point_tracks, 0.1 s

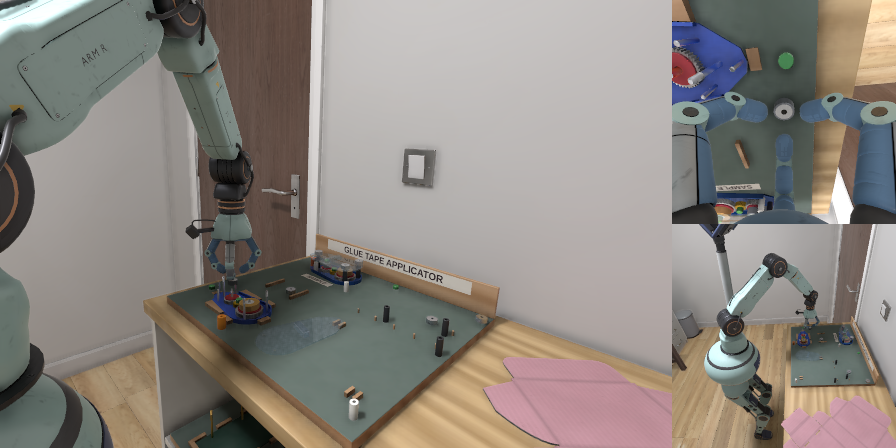R -243 119 839, -4 98 21, -19 -22 96, 34, tips 0 -26 132, 22 12 132, -21 13 133. Base. Camera 357, 4 -97 -23
0: (230.7, 224.0, 0.813)
1: (230.5, 277.9, 0.813)
2: (232.7, 269.7, 0.865)
3: (0.000, -0.026, 0.132)
4: (0.022, 0.012, 0.132)
5: (-0.021, 0.013, 0.133)
base: (0.000, 0.000, 0.000)

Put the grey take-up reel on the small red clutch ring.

0: (230.7, 225.4, 0.814)
1: (230.6, 279.3, 0.814)
2: (232.8, 271.0, 0.865)
3: (0.000, -0.025, 0.132)
4: (0.021, 0.012, 0.132)
5: (-0.020, 0.012, 0.132)
